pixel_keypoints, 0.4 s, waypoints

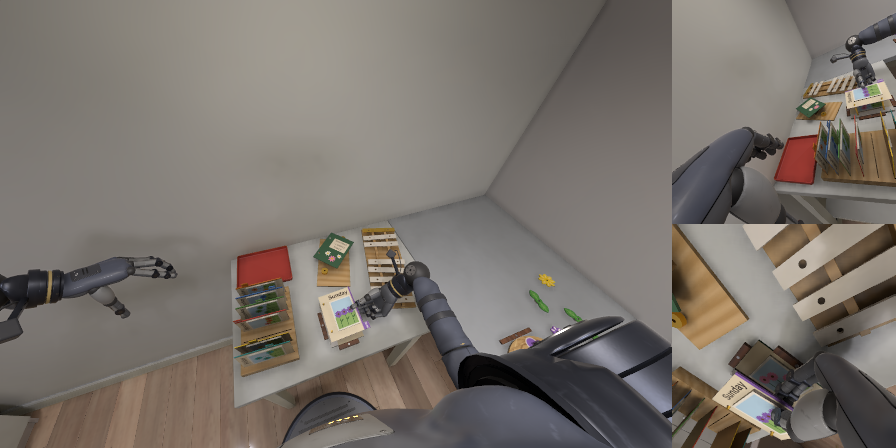R 59 265 712, -94 32 -13, 12 65 75, 1, tips 15 38 124, 24 53 125, 6 54 125, -10 43 56, -22 42 51. L -435 159 519, 23 60 77, -64 69 -35, 96, tips 15 12 123, 21 -106 124, 4 -106 125, -13 -107 122, -28 -104 102. Base. Camera 771, 0 -68 -74

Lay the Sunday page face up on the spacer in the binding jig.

R550603497516626522516627512t502510497i498493497m500497498r500500500l500500500 L259566500 B500500500
